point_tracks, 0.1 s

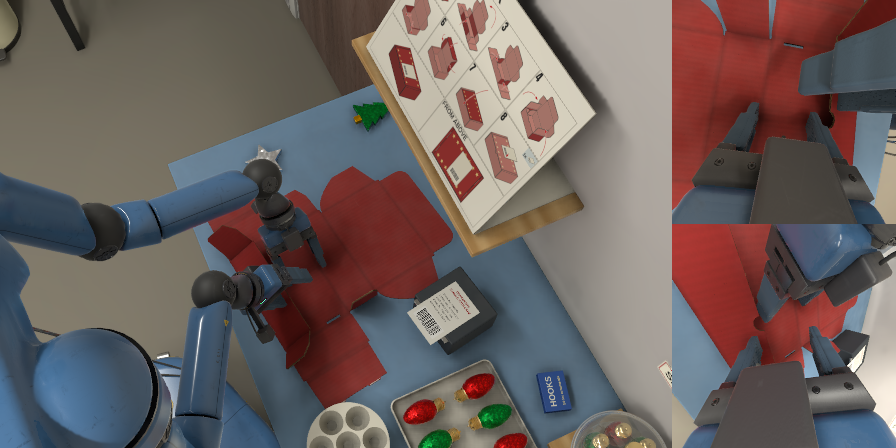R -86 125 1512, 55 4 83, 65 -64 -40, 69. L -66 92 1572, 33 79 52, -86 48 -19, 69. Base. Camera 1479, -3 -43 -90
0: (251.3, 289.4, 1.412)
1: (276.4, 301.1, 1.530)
2: (305.3, 273.2, 1.495)
10: (280.9, 221.4, 1.510)
11: (283.2, 279.0, 1.564)
12: (321.3, 257.6, 1.580)
base: (0.000, 0.000, 0.000)

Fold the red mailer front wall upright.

0: (252.5, 290.2, 1.418)
1: (277.6, 301.9, 1.536)
2: (306.5, 274.0, 1.500)
10: (279.1, 226.3, 1.519)
11: (280.8, 283.5, 1.574)
12: (319.2, 262.1, 1.591)
